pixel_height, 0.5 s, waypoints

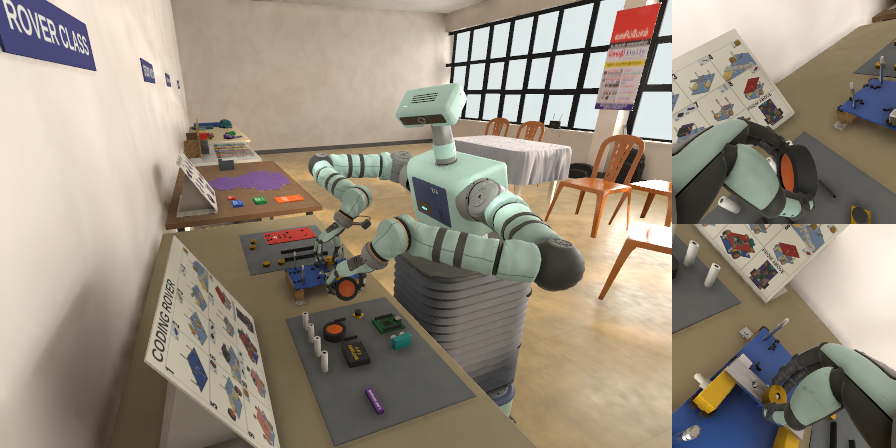R -29 481 971, 0 100 0, -95 0 -31, 20, tips 12 24 105, 20 55 105, 5 56 105. L 19 444 740, -5 94 34, 99 0 14, 50, tips 13 -8 104, 20 -71 105, 6 -70 105. Base. Camera 560, 0 35 94, 100 1 0

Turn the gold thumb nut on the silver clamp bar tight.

R328258079500394500505t501498500i500503501m499502500 L346287116500500500485t501486498i499508500m499506499 B500501500
